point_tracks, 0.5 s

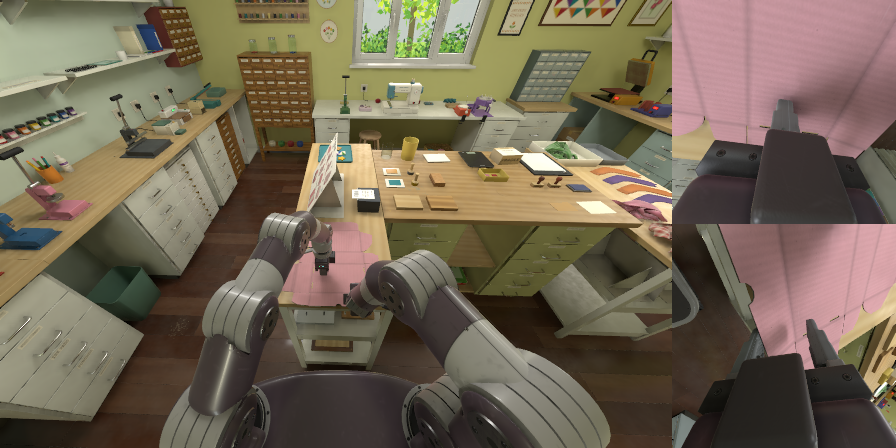R 72 260 791, 3 28 96, 0 -96 28, 61. L -49 190 888, 0 72 69, -2 69 -72, 0. Base. Camera 769, 0 -72 -70
0: (357.5, 298.3, 0.676)
1: (355.5, 309.0, 0.780)
2: (355.1, 284.8, 0.802)
10: (321.4, 251.9, 0.804)
11: (322.4, 273.1, 0.881)
12: (322.7, 268.8, 0.895)
base: (0.000, 0.000, 0.000)

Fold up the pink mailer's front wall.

0: (356.1, 274.3, 0.688)
1: (355.5, 291.9, 0.783)
2: (354.8, 268.9, 0.814)
10: (321.6, 253.6, 0.811)
11: (322.5, 274.8, 0.886)
12: (322.8, 270.4, 0.901)
